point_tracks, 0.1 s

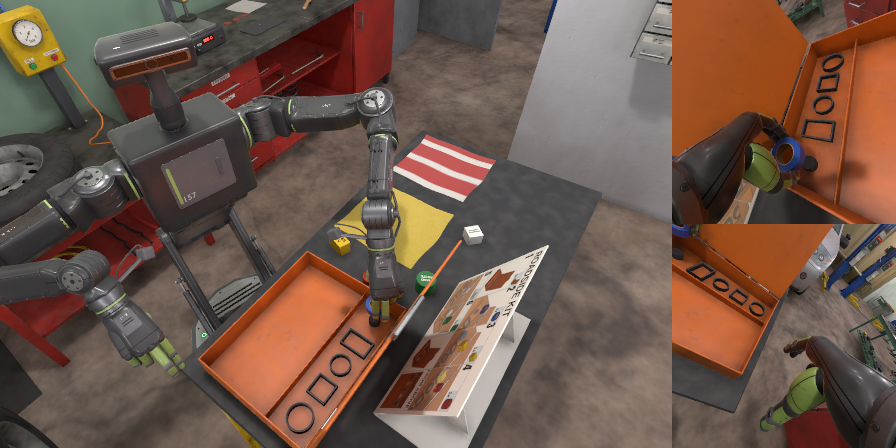R -358 260 831, 5 68 74, 73 47 -49, 96, tips 15 -12 123, 23 106 124, 6 106 125, -10 40 66, -21 39 60. L 98 190 958, 5 68 73, -9 -72 68, 46, tips 15 -16 124, 24 -77 126, 6 -78 124, -10 -43 56, -22 -41 51. Base. Camera 932, -5 -68 -73
0: (137.0, 320.3, 0.742)
1: (146.7, 332.3, 0.859)
2: (176.4, 367.6, 0.802)
3: (0.015, -0.012, 0.123)
4: (0.023, 0.106, 0.124)
5: (0.006, 0.106, 0.125)
6: (-0.010, 0.040, 0.066)
7: (-0.021, 0.039, 0.060)
10: (377.5, 273.2, 0.870)
11: (374.0, 291.5, 0.980)
12: (378.5, 315.4, 0.935)
13: (0.015, -0.016, 0.124)
14: (0.024, -0.077, 0.126)
15: (0.006, -0.078, 0.124)
16: (-0.010, -0.043, 0.056)
17: (-0.022, -0.041, 0.051)
base: (0.000, 0.000, 0.000)

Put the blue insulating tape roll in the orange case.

0: (137.2, 320.2, 0.742)
1: (146.8, 332.1, 0.859)
2: (176.5, 367.5, 0.802)
6: (-0.010, 0.040, 0.067)
10: (375.4, 277.6, 0.888)
11: (373.0, 298.1, 0.993)
12: (376.4, 316.3, 0.957)
13: (0.019, -0.052, 0.113)
14: (0.022, -0.053, 0.120)
15: (0.006, -0.066, 0.121)
16: (-0.011, -0.042, 0.056)
17: (-0.021, -0.041, 0.051)
